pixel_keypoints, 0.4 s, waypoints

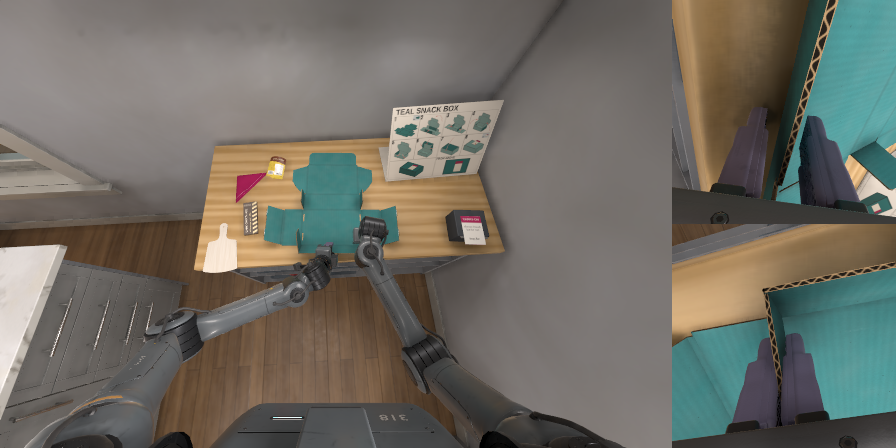R 106 63 860, 0 23 97, -100 -1 0, 7. L -25 97 871, 16 -29 94, -1 -96 -29, 27. Base. Head 0 69. Camera 876, 0 -36 -93

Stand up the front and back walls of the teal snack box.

R531516507535524506518524506 L486556501492532504493540497 B500500500
